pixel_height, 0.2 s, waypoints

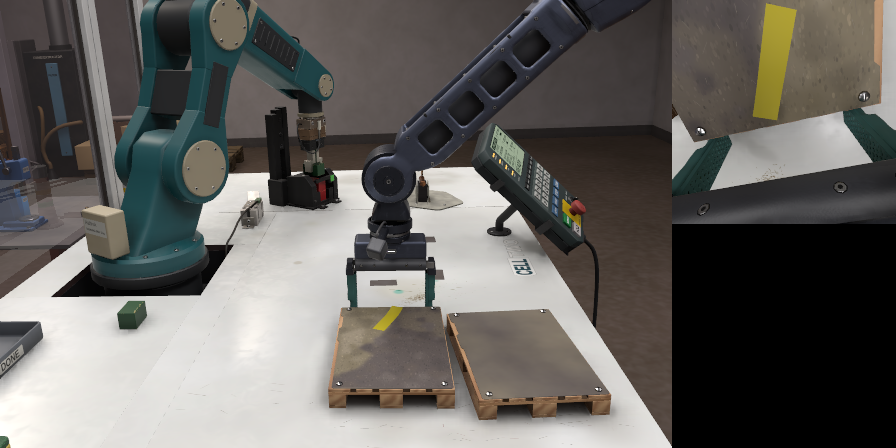R 69 459 964, -1 100 0, -100 -1 8, 110. Camera 482, -1 31 95, 100 5 0

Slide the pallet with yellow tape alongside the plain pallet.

R390311023500500500500
